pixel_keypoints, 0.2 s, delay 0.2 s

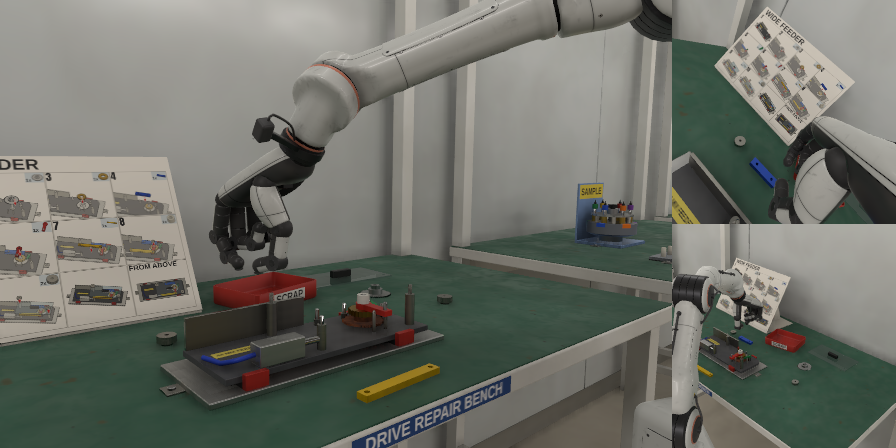R -127 73 803, -1 99 12, -79 -8 60, 11, tips 25 44 154, 25 91 156, 9 61 103, -14 57 93, -30 55 84. Camera 259, 0 -99 -12

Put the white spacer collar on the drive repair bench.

R443451494453574497432571489t500498500i500501501m500500502r500500501l500500501
